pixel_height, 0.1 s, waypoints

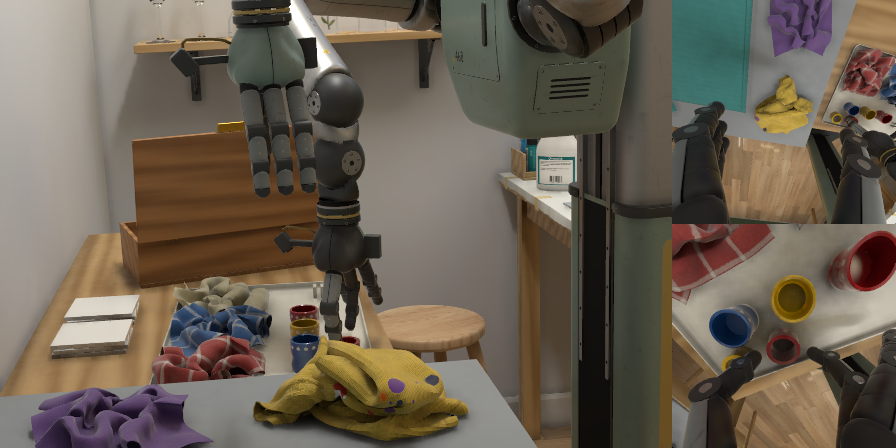R -12 459 1417, -1 100 0, 30 0 96, 52, tips 0 -36 145, 23 102 129, 0 34 147, -23 103 129. L -74 180 1100, 1 100 0, -22 0 98, 126, tips 0 76 145, 23 -74 147, 0 -74 147, -23 -74 147. Base. Camera 511, -1 22 98, 100 5 0

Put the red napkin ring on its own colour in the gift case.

R343336036500500500499t500500500i500499501m500500499r500500500 L272167331500500501500 B500500500
